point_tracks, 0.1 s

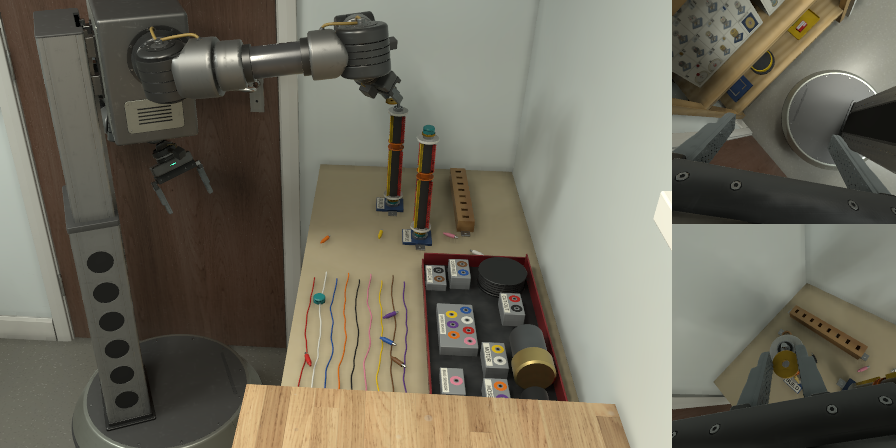R 141 -320 1855, 49 32 81, 72 37 -58, 28. L -396 -67 1994, 39 87 29, -83 47 -29, 110. Base. Camera 1814, 1 -85 -53
0: (369.7, 72.3, 1.757)
1: (383.9, 92.7, 1.869)
2: (398.7, 97.9, 1.841)
10: (168.0, 158.1, 1.960)
11: (166.6, 209.2, 1.975)
12: (209.5, 187.1, 2.013)
base: (0.000, 0.000, 0.000)

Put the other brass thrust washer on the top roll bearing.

0: (376.1, 70.8, 1.772)
1: (390.5, 91.4, 1.882)
2: (403.8, 96.1, 1.857)
10: (167.9, 158.1, 1.960)
11: (166.5, 209.2, 1.975)
12: (209.5, 187.1, 2.013)
